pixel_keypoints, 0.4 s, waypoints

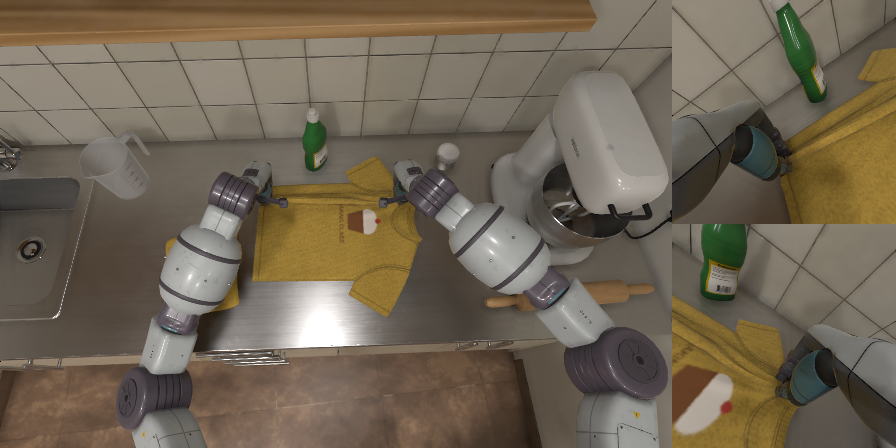R 177 -80 1029, 0 40 92, -2 -92 40, 0, tips 21 44 154, 29 65 155, 6 65 155. L -192 -76 1027, 0 40 92, 1 92 -40, 0, tips 21 -46 154, 28 -64 155, 7 -60 154. Camera 941, 0 -41 -91

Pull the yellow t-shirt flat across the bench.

R597380323584411356584400351t504534486i499478490m501489494 L419380324429412357429401352t505466486i501523490m500509495
